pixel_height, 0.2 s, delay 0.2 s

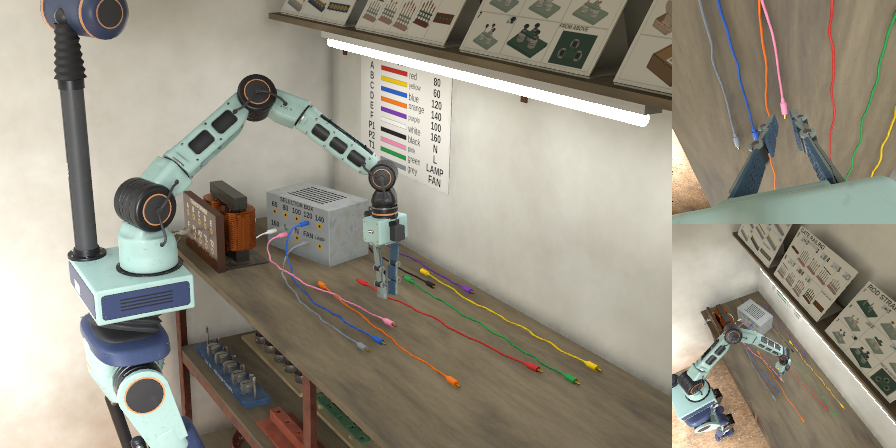R 121 870 2133, 4 100 -7, 75 1 66, 24. Base. Camera 966, 0 31 95, 100 1 0

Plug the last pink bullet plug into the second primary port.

R394296081500514499500 B500500500
